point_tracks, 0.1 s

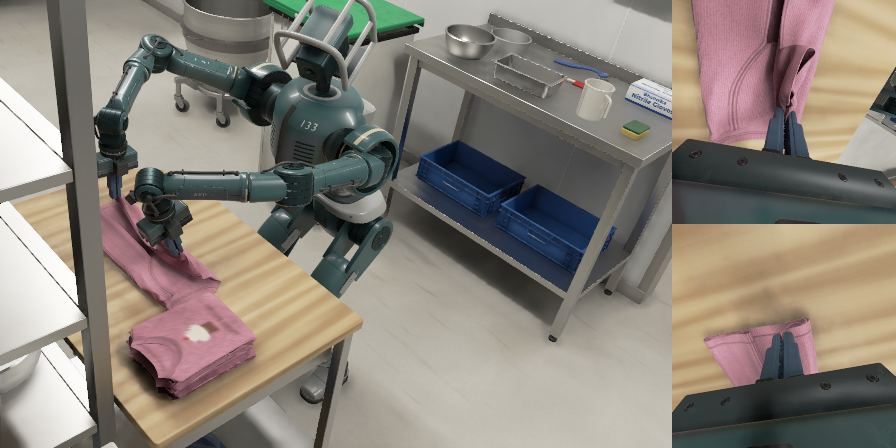R -576 -81 1782, -15 81 57, 71 -31 63, 2. L -370 58 1582, 9 66 75, 72 -56 41, 4. Base. Camera 1892, 14 -80 -58
0: (112.4, 152.0, 1.714)
1: (110.1, 193.3, 1.775)
2: (118.0, 190.9, 1.789)
10: (160.7, 213.3, 1.492)
11: (179.2, 245.1, 1.587)
12: (170.8, 251.0, 1.577)
base: (0.000, 0.000, 0.000)

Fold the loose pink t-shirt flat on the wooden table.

0: (115.2, 147.5, 1.713)
1: (113.1, 188.9, 1.774)
2: (120.5, 186.6, 1.787)
10: (170.5, 202.4, 1.497)
11: (185.5, 237.1, 1.588)
12: (177.3, 242.2, 1.577)
